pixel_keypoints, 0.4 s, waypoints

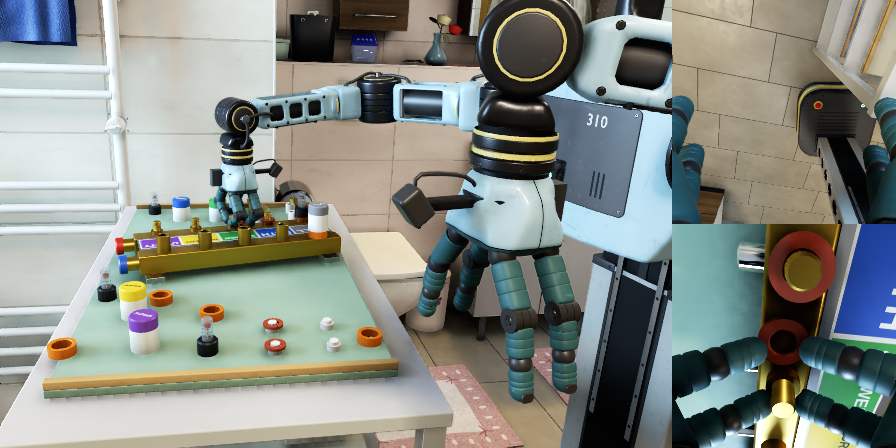R -193 9 1172, -4 95 31, 49 28 -82, 16, tips 19 -16 108, 19 16 108, -19 14 107, -19 -14 107. L 122 88 472, -4 95 31, -36 -30 88, 112, tips 19 66 131, 19 -66 131, -19 -66 131, -19 66 131. Base. Camera 432, 4 -95 -31

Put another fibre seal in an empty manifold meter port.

R395390486394478481398483491t500502500i500498499m500500500r500501500 L671446498609613498706730498 B500500500
